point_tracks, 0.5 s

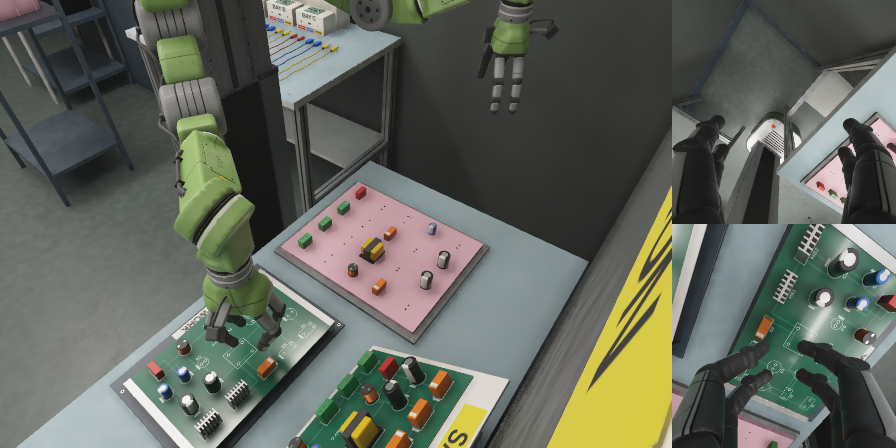R -135 170 706, 3 71 71, -99 -8 13, 30, tips 19 -23 146, 18 23 147, -18 22 147, -18 -22 147. L 344 -289 960, 3 70 71, -5 71 -70, 126, tips 18 74 147, 18 -74 147, -18 -74 147, -18 74 147. Base. Camera 682, -3 -70 -71
0: (235.3, 284.7, 0.621)
1: (264.8, 332.7, 0.703)
2: (234.4, 329.1, 0.709)
3: (0.019, -0.023, 0.146)
4: (0.018, 0.023, 0.147)
5: (-0.018, 0.022, 0.147)
6: (-0.018, -0.022, 0.147)
10: (508.8, 32.1, 0.875)
11: (502.6, 106.2, 0.908)
12: (488.7, 72.2, 1.011)
13: (0.018, 0.074, 0.147)
14: (0.018, -0.074, 0.147)
15: (-0.018, -0.074, 0.147)
16: (-0.018, 0.074, 0.147)
base: (0.000, 0.000, 0.000)

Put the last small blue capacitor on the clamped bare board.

0: (303.8, 242.3, 0.674)
1: (323.8, 291.1, 0.756)
2: (295.3, 288.2, 0.763)
3: (0.019, -0.023, 0.147)
10: (508.9, 32.0, 0.875)
11: (502.7, 106.2, 0.909)
12: (488.8, 72.2, 1.011)
